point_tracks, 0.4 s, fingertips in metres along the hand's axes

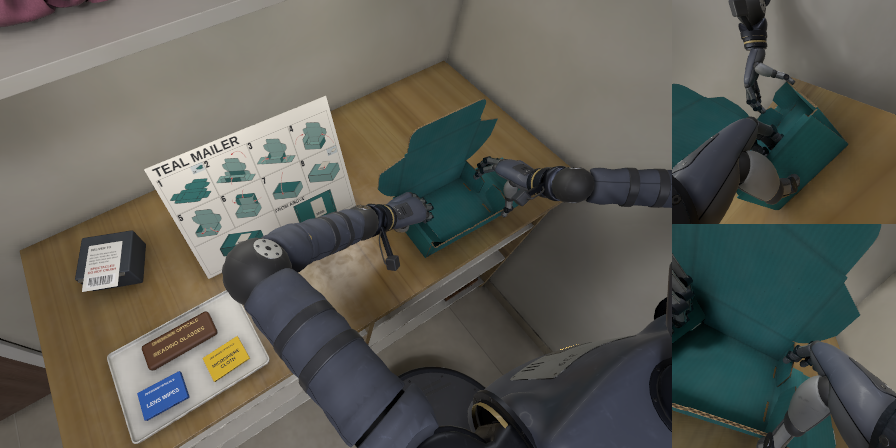R 390 -82 968, -14 41 90, -40 -86 33, 96, tips 14 -19 119, 21 98 125, 4 111 121, -12 110 120, -28 105 102. L 194 -2 955, 23 19 96, -88 47 12, 36, tips 16 -23 124, 21 -76 126, 4 -74 126, -13 -68 122, -28 -69 109. Base. Camera 870, -1 -50 -86
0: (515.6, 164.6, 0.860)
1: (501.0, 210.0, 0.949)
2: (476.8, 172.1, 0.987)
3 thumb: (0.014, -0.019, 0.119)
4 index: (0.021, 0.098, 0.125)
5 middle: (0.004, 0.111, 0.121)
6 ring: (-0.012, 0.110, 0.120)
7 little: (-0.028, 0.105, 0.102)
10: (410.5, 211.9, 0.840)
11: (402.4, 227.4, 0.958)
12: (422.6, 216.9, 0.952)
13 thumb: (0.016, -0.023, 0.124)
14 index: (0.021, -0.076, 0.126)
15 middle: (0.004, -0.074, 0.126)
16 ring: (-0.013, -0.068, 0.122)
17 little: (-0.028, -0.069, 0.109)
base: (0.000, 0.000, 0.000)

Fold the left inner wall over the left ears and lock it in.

0: (514.7, 164.5, 0.863)
1: (500.5, 210.2, 0.950)
2: (476.2, 172.7, 0.990)
3 thumb: (0.015, -0.018, 0.120)
4 index: (0.022, 0.109, 0.123)
5 middle: (0.004, 0.109, 0.123)
6 ring: (-0.012, 0.109, 0.120)
7 little: (-0.028, 0.107, 0.100)
10: (410.4, 211.8, 0.841)
11: (405.1, 225.9, 0.958)
12: (419.7, 218.3, 0.953)
13 thumb: (0.015, -0.032, 0.123)
14 index: (0.022, -0.069, 0.125)
15 middle: (0.004, -0.072, 0.125)
16 ring: (-0.012, -0.066, 0.121)
